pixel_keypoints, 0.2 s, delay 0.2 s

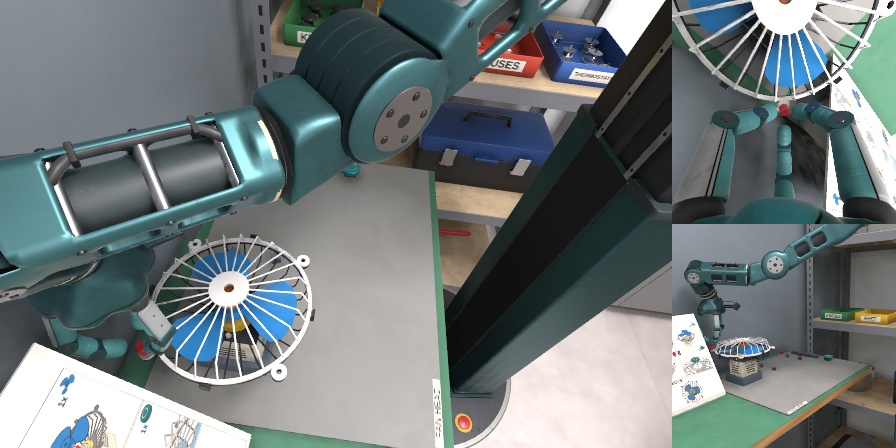R -218 121 411, -5 70 71, 12 71 -69, 22, tips 0 -19 152, 17 10 152, -16 9 152. Base. Camera 578, 8 -63 -77

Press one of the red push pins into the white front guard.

R256572494304638504295697500t500500500i500500500m499500500 B500500500
